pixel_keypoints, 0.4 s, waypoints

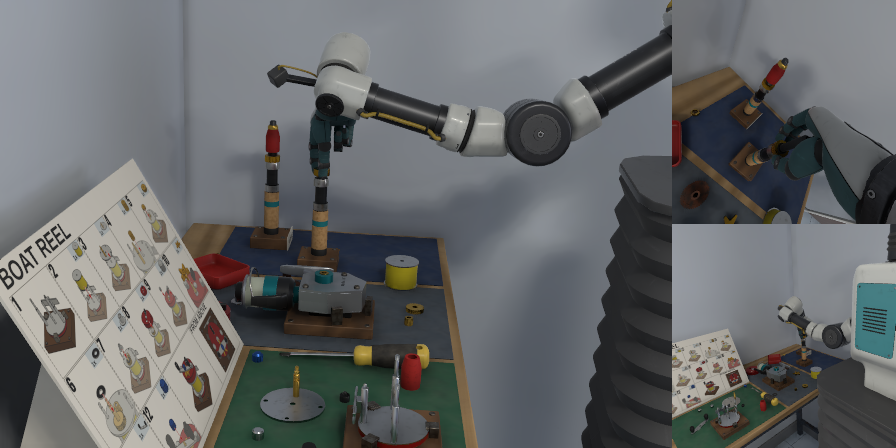R -24 -96 1445, -4 95 30, -13 -31 94, 20, tips 16 29 124, 24 64 125, 6 64 125, -10 42 57, -22 41 52. Base. Camera 1334, 4 -95 -31

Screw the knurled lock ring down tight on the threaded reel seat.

R488312500484417505488413496t500500500i500501500m500501500r500500500l500499501 B500500500
